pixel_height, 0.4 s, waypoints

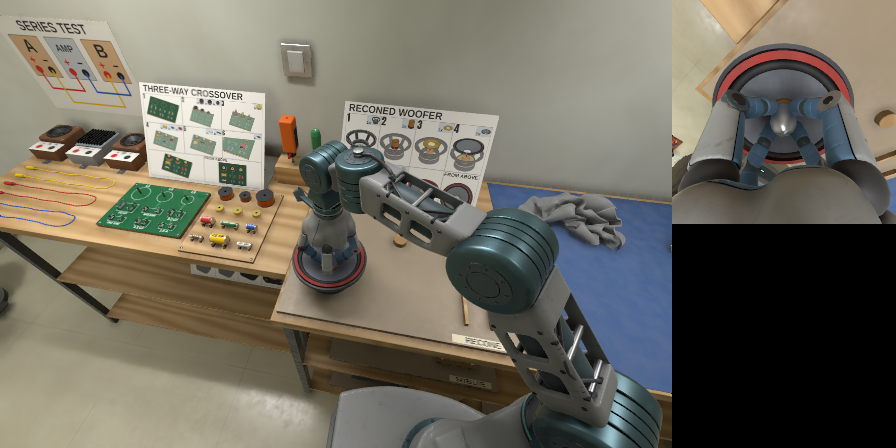R -15 561 396, 0 100 0, 100 0 -5, 28, tips 0 -24 156, 23 0 156, 0 23 156, -24 0 156. Base. Camera 655, 0 75 67, 100 0 0

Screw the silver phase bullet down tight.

R329257094500522500486t500504498i493500497m500494497r508500497 B500500500
